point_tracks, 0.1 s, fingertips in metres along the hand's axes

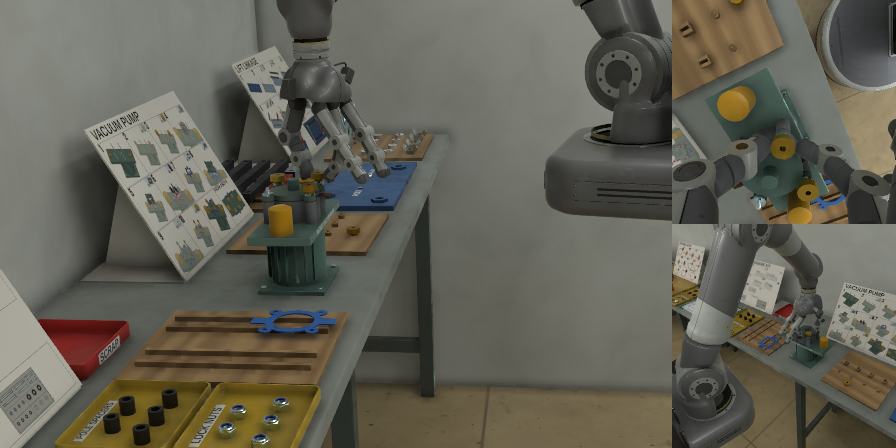R -29 -93 1630, 5 96 27, 77 14 -63, 26, tips 0 -26 176, 30 108 169, 0 23 178, -30 115 166. Base. Camera 541, -6 -96 -27
0: (312.8, 92.8, 1.598)
1: (306.7, 164.7, 1.645)
2: (328.0, 167.5, 1.616)
3 thumb: (0.000, -0.026, 0.176)
4 index: (0.030, 0.108, 0.169)
5 middle: (0.000, 0.023, 0.178)
6 ring: (-0.030, 0.115, 0.166)
base: (0.000, 0.000, 0.000)

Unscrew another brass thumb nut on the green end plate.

0: (312.7, 92.3, 1.597)
1: (310.8, 163.3, 1.650)
2: (323.7, 168.0, 1.610)
3 thumb: (0.000, -0.025, 0.176)
4 index: (0.030, 0.115, 0.164)
5 middle: (0.000, 0.024, 0.178)
6 ring: (-0.030, 0.119, 0.163)
